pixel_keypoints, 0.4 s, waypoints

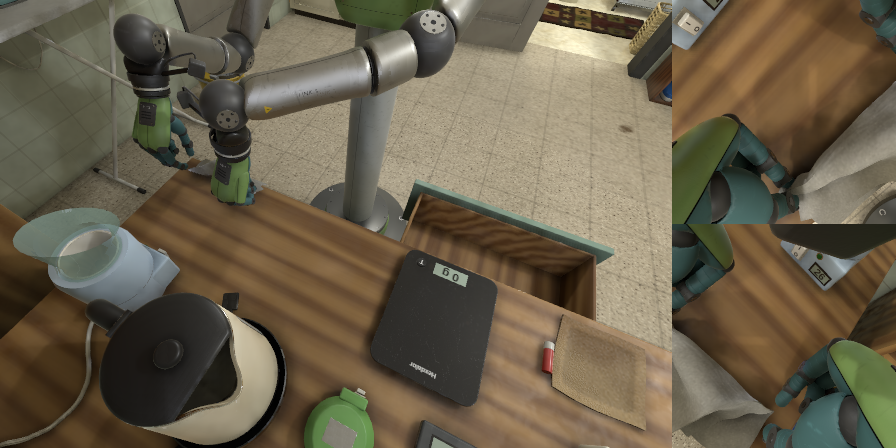R -323 -143 659, 9 35 93, -25 91 -32, 8, tips 15 31 124, 15 64 125, 7 44 73, -10 41 64, -21 39 59. L -187 -71 652, 23 13 96, 53 -85 -2, 0, tips 12 -39 125, 17 -52 126, 7 -45 62, -10 -43 56, -22 -42 51. Camera 1388, 2 -55 -83

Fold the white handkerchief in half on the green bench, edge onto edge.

R349284593369366541359376510t500491500i500507500m500500501r500500500l500500500 L377424500414443501409455500t504485495i502515495m500501501r500500500l500500500
